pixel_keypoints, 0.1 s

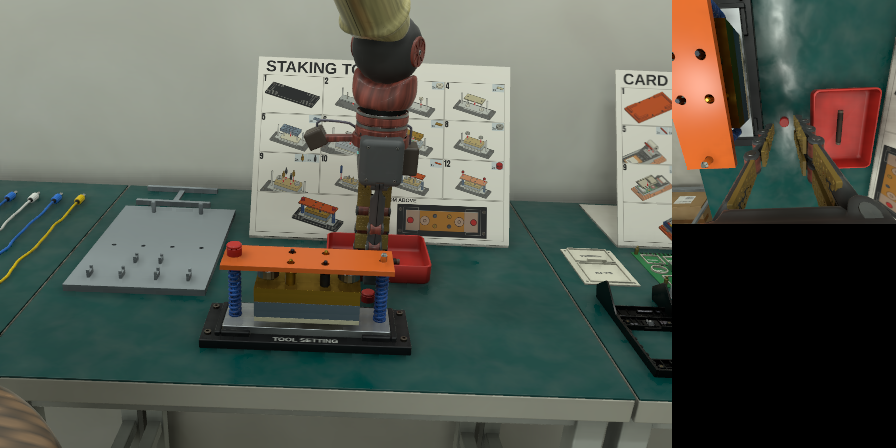R 46 51 882, -5 92 39, 1 -39 92, 32. Camera 1246, 4 -92 -39

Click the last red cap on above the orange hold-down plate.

R538437503533578504532552504
